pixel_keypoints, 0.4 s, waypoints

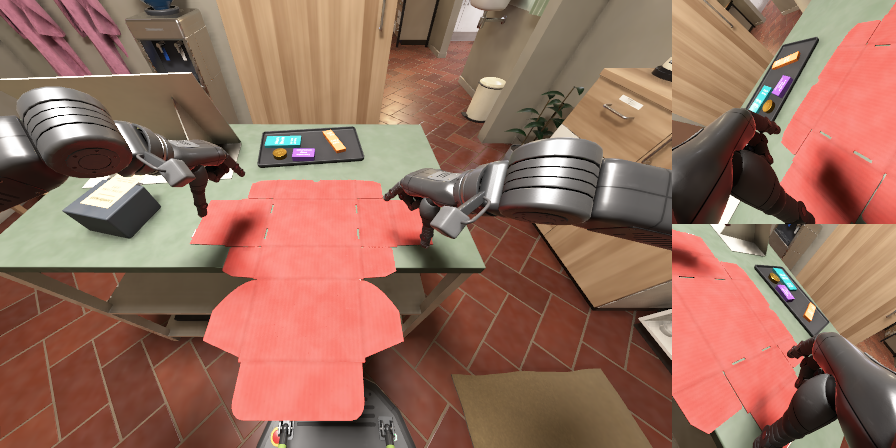R 134 -12 432, -7 52 85, -49 -76 43, 72, tips 15 -12 123, 16 105 124, 6 44 74, -10 40 66, -22 39 60. L -233 -69 460, -5 52 85, -43 76 -49, 72, tips 15 12 123, 16 -106 124, 6 -44 74, -10 -40 66, -21 -39 60. Base. Head 0 41. Camera 443, 0 -62 -78

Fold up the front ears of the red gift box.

R595423501582515503555466498t500500500i500500500m500500500r500500500l500500500 L326423420354515446387465431t500500500i500500500m500500500r500500500l500500500 B500500500 E499500
